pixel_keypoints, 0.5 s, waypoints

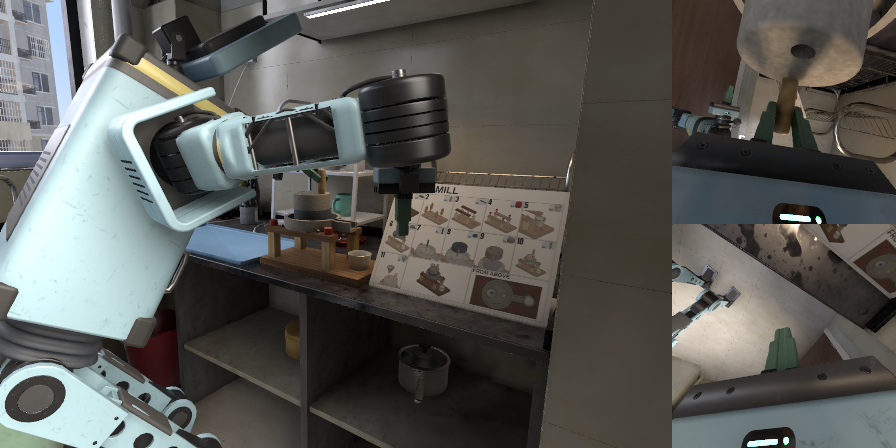R 131 10 790, 1 98 20, 99 -3 12, 0. L -44 -134 1161, 68 61 -40, 59 -15 79, 22. Base. Camera 363, 1 -98 -19

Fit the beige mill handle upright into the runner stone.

R567415501559506500572506501 L458397499490430507476432493 B500500500
